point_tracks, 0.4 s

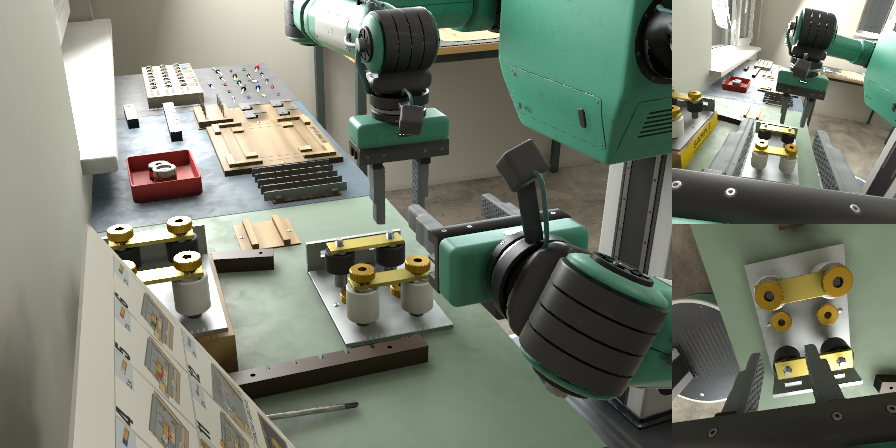R 78 -17 937, 3 91 41, -97 13 -21, 40. L 105 -9 661, -27 -35 90, 96 -15 23, 58. Base. Camera 504, -3 -91 -42
0: (397.8, 115.7, 0.888)
1: (420.7, 206.1, 0.944)
2: (374.7, 212.4, 0.931)
10: (521.6, 267.8, 0.553)
11: (495.1, 206.5, 0.670)
12: (412.3, 219.6, 0.652)
base: (0.000, 0.000, 0.000)

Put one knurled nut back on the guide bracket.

0: (401.8, 124.1, 0.889)
1: (417.9, 210.3, 0.956)
2: (384.2, 224.3, 0.920)
10: (521.5, 268.9, 0.554)
11: (495.0, 207.5, 0.671)
12: (412.3, 220.5, 0.653)
